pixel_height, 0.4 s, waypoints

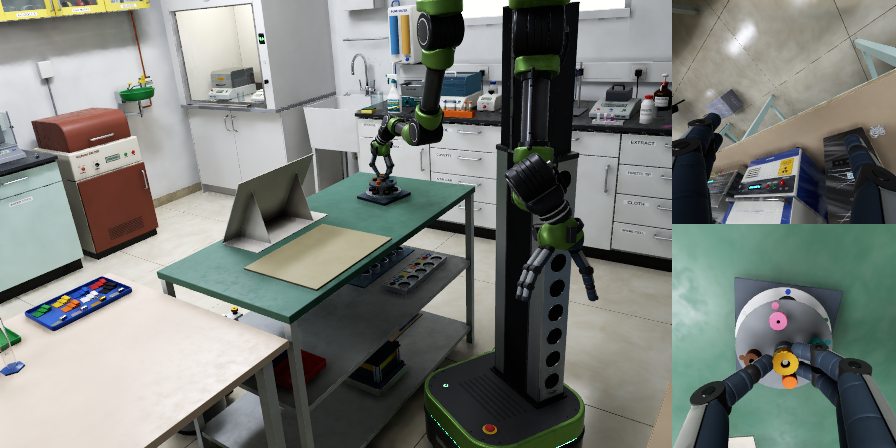R 134 741 2390, 1 100 -1, 81 -2 -59, 18, tips 0 -18 144, 12 16 146, -12 17 146. L 384 581 984, -12 93 -35, 97 19 16, 126, tips 0 75 145, 12 -74 147, -12 -74 147. Base. Camera 848, -4 37 93, 100 9 0

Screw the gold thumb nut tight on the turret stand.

R381173108501500501503t500498500i500502500m500501500 L557292267501500500500 B500500500
